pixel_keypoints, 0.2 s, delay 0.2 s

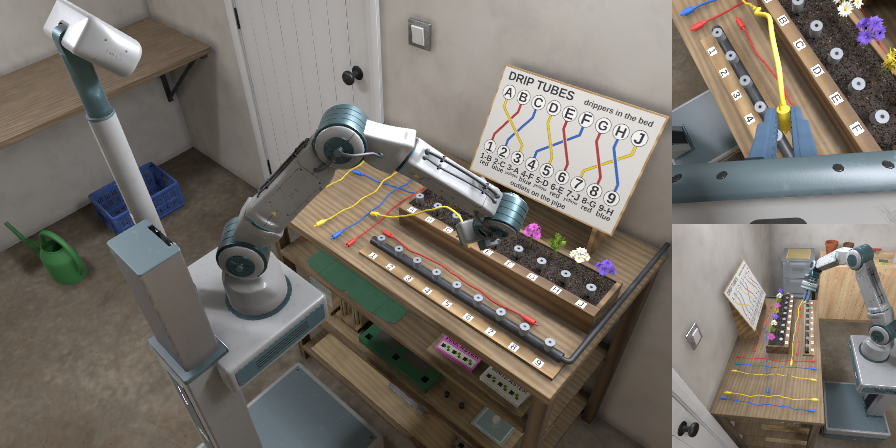R 307 29 1318, -10 21 97, 95 -27 16, 13. Base. Camera 1149, -9 -73 -68

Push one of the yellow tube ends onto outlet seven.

R669616481650582483658581479 B500500500
